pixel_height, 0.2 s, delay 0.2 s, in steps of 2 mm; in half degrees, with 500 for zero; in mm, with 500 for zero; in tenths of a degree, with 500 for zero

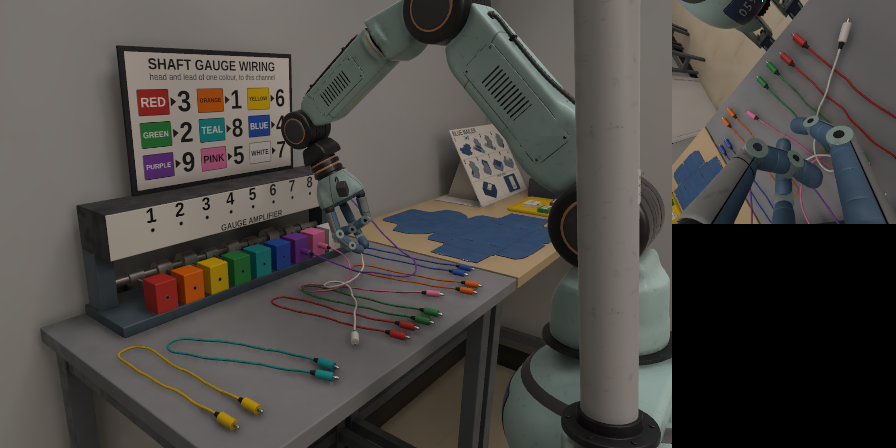R 58 312 968, 46 87 -18, -81 49 33, 26, tips 0 28 102, 15 8 147, -15 8 146. Base. Camera 1295, 0 27 96, 100 -1 0

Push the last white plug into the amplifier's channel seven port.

R361264478499567500499t500500500i499500499m500500500
